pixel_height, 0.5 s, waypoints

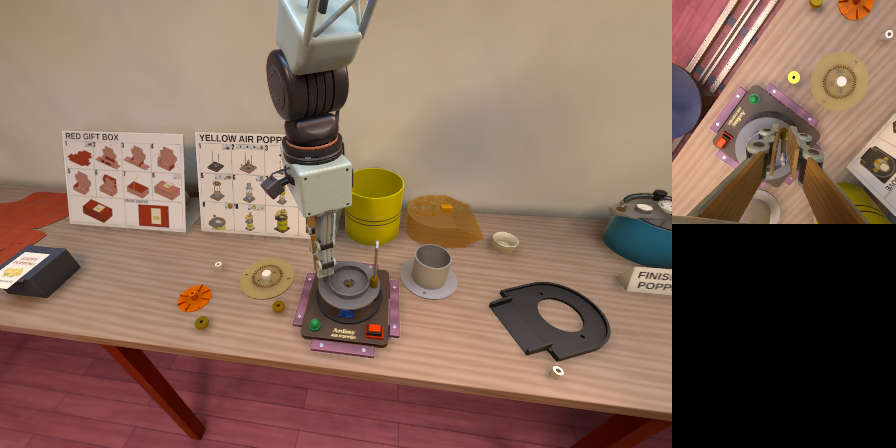R -41 438 428, 0 100 0, -37 0 93, 13. Base. Camera 545, -2 62 78, 100 3 0

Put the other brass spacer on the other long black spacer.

R323268089501500500487 B500500500
